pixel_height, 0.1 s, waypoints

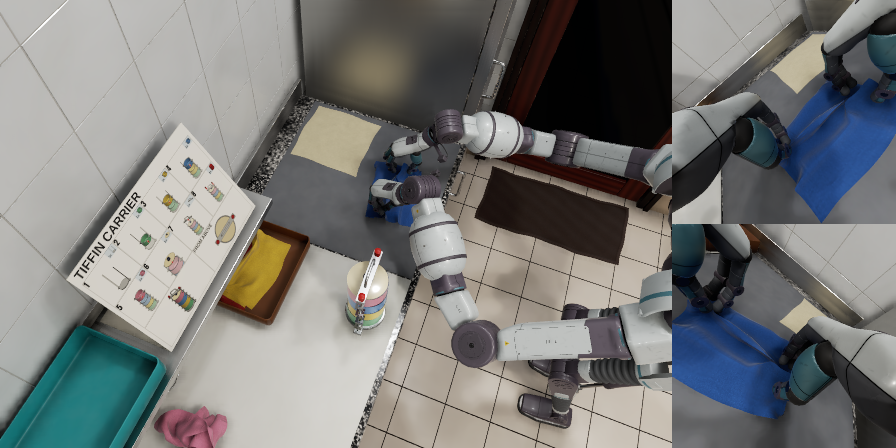R 228 1493 1111, -2 100 0, -98 -2 21, 34, tips 21 30 153, 29 85 154, 6 85 154. L 160 1479 944, 0 100 0, 83 0 -55, 0, tips 24 -56 150, 29 -73 153, 5 -59 154. Base. Camera 1519, 0 86 51, 100 0 0

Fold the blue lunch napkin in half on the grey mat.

R401168023499499499500t500500500i500500500m500500500 L383207039500500502500t499486494i500508497m501506496 B500500500
